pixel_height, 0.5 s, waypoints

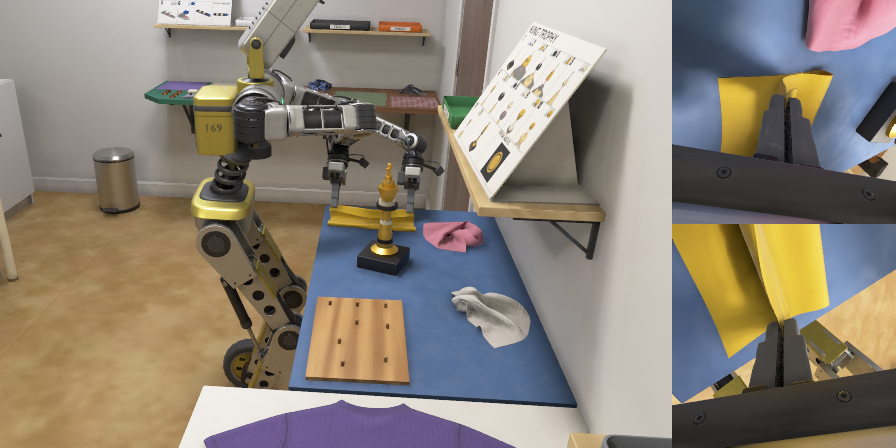R 12 707 1745, -7 84 -54, -11 -54 -83, 3. L 243 708 1718, -7 84 -53, -11 -54 -84, 3. Base. Camera 751, 1 41 91, 100 -2 0

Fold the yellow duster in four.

R334206033496500500502 L409211032495500501501 B500500500
